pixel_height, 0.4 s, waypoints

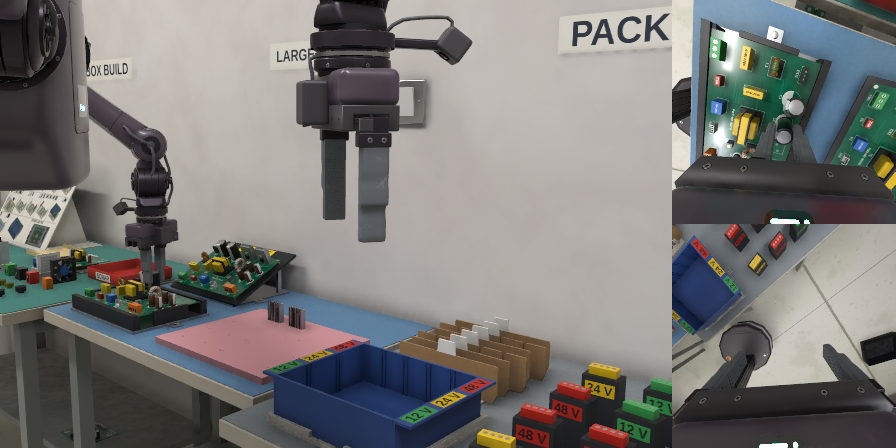R 13 87 597, 0 100 0, 24 0 -97, 110. L -395 353 1493, 0 100 0, 53 0 85, 24. Base. Camera 409, 0 16 99, 100 0 0

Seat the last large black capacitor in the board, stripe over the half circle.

R350215322500500500500 L153278052500500500494 B500500500
